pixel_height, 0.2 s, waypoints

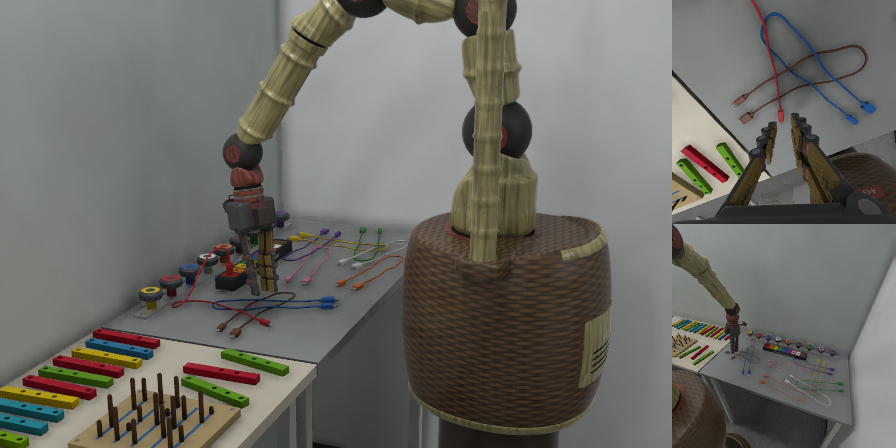R -157 648 1789, 12 98 -13, 74 0 67, 23. Base. Camera 734, 0 28 96, 100 0 0

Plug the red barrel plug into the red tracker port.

R261295059500500501500 B500500500
